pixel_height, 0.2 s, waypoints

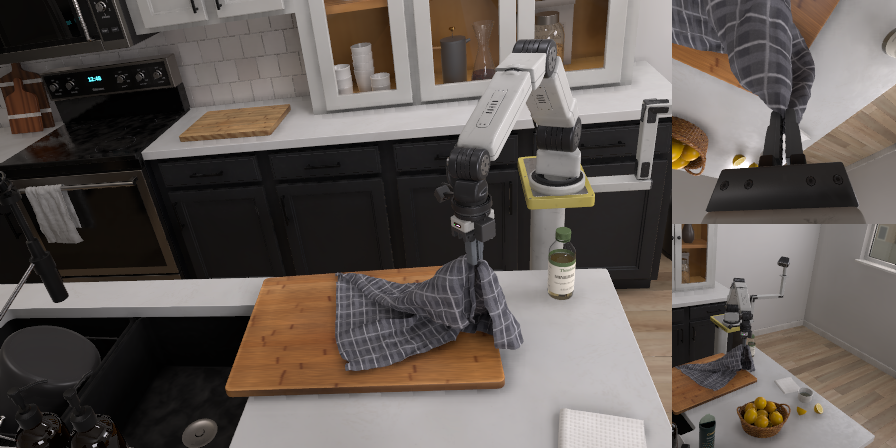R 166 600 867, 1 100 -2, 86 0 51, 3. Camera 819, -8 49 87, 99 16 0

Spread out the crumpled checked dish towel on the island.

R452227295491535496502
